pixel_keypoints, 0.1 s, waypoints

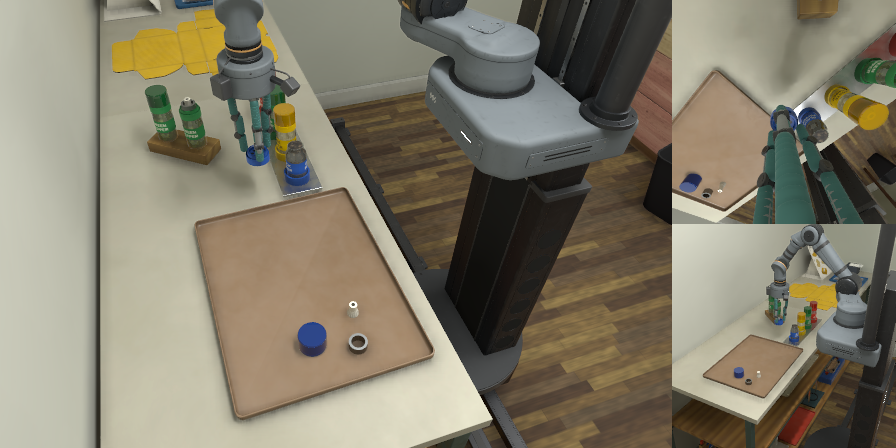R -161 -157 1038, -1 70 72, -31 -68 66, 39. Base. Camera 766, 0 -70 -71

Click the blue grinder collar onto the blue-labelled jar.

R423291498430374511428365487 B500500500
